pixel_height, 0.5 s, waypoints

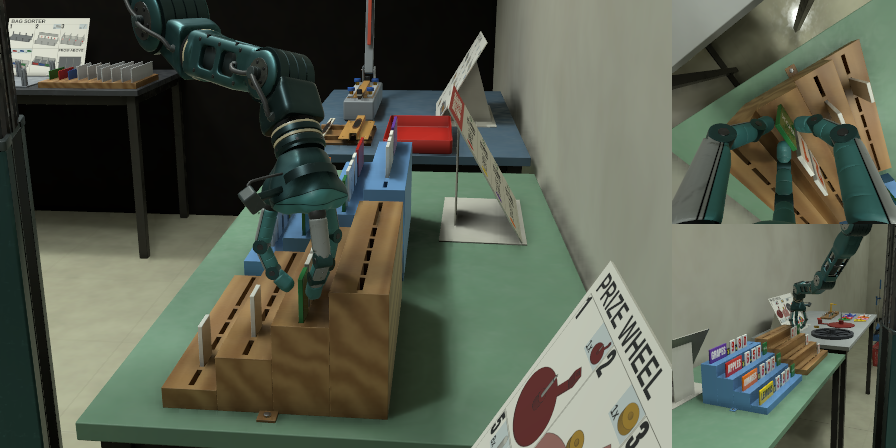R -39 364 938, 0 100 0, -39 0 92, 29, tips 0 -22 153, 19 11 153, -20 12 153. Base. Camera 519, 0 30 95, 100 1 0

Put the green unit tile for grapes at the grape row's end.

R305279155500500500471t500508499i486492495m508495499 B500500500
